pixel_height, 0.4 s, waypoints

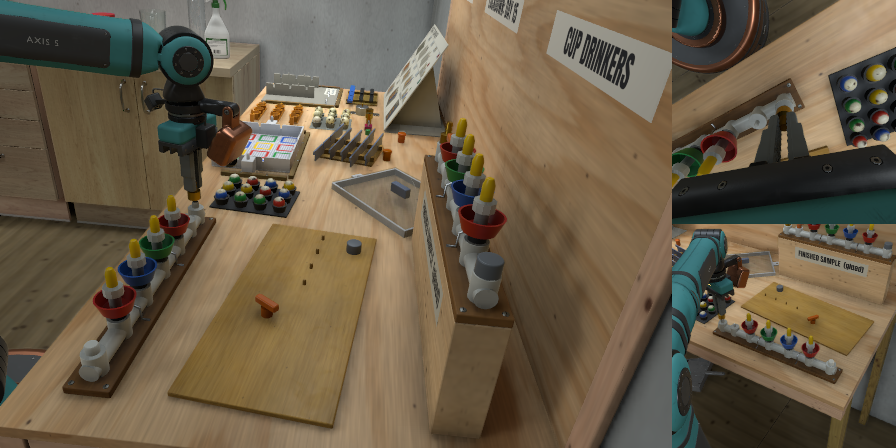R -237 401 853, 0 100 0, 34 0 94, 9. Camera 496, 3 48 87, 100 -6 0

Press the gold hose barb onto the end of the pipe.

R194192074500500500491
